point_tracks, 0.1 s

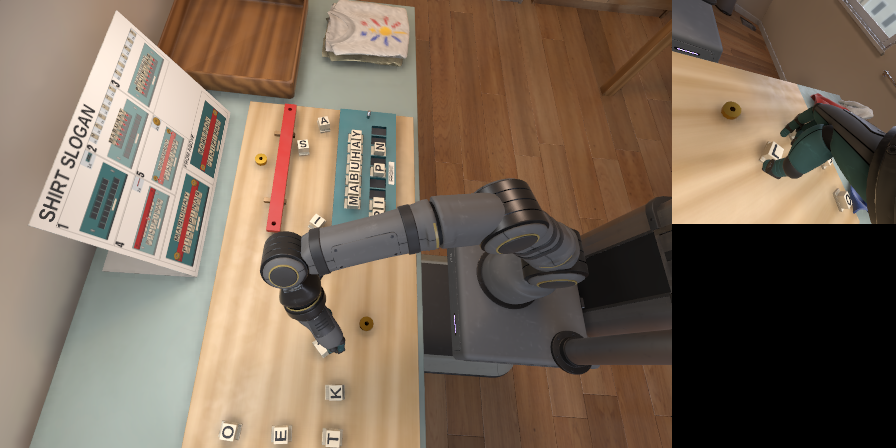R -16 199 641, -6 37 93, 53 80 -29, 26, tips 13 13 104, 13 67 106, 5 36 62. Base. Camera 739, 7 -37 -93
0: (329.3, 325.7, 0.530)
1: (319.9, 321.3, 0.648)
2: (333.1, 343.8, 0.635)
3: (0.013, 0.013, 0.104)
4: (0.013, 0.067, 0.106)
5: (0.005, 0.036, 0.062)
base: (0.000, 0.000, 0.000)

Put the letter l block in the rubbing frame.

0: (325.3, 341.1, 0.533)
1: (315.0, 334.5, 0.650)
2: (330.2, 355.6, 0.638)
5: (0.006, 0.036, 0.062)
